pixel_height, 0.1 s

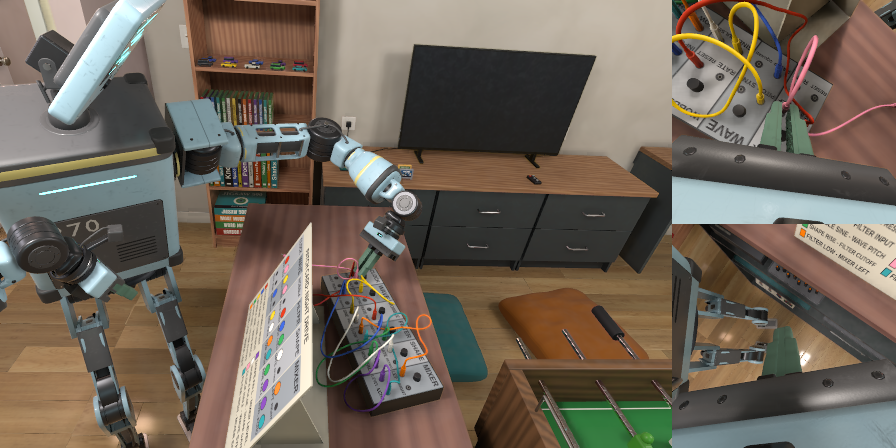R -376 596 610, 33 85 41, 77 0 -63, 0. L 110 695 833, -53 76 -39, -60 0 80, 7. Base. Camera 781, 4 55 83, 100 -7 0

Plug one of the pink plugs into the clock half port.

R128292185500500500501 L359271081499500501493 B500500500
